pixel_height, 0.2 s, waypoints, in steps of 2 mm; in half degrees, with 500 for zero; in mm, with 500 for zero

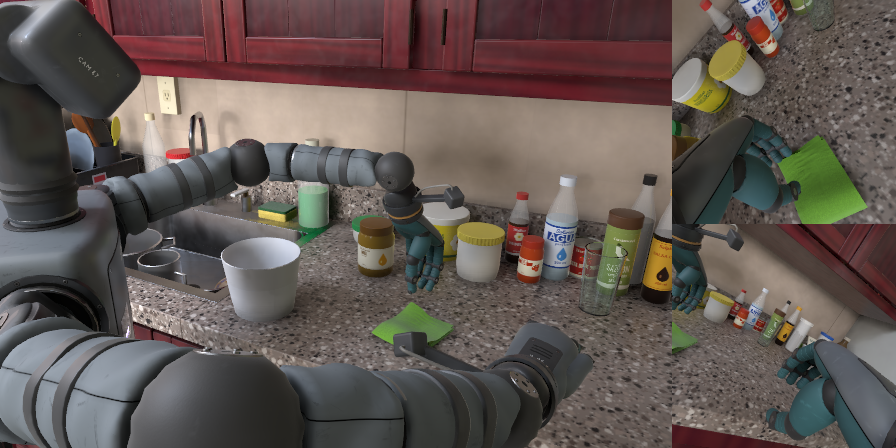R 225 393 505, 23 83 50, 58 -53 62, 40, tips 15 19 124, 21 74 125, 4 74 125, -13 75 122, -27 77 109. L 149 433 824, -12 97 -22, -65 -24 -72, 32, tips 15 -23 124, 21 -70 126, 4 -70 125, -13 -71 122, -28 -73 109. Camera 1448, 0 36 93, 100 0 0

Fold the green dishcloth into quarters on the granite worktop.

R526379528500500500501t500500500i500499500m500500500r500500500l500500500 L403279515509507492504t500502500i500498500m500498500r500498500l500498500
